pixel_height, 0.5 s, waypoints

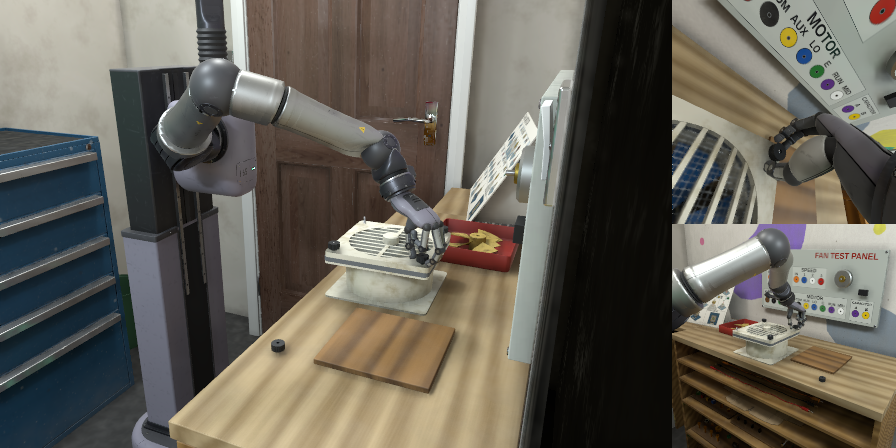R 154 355 851, -1 100 0, 69 1 -72, 26, tips 12 20 104, 21 59 105, 5 59 105, -9 34 53. Base. Camera 463, 0 33 94, 100 0 0

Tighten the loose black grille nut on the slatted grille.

R422255109501387499500t500500500i500500500m501500500r500500503 B500500500
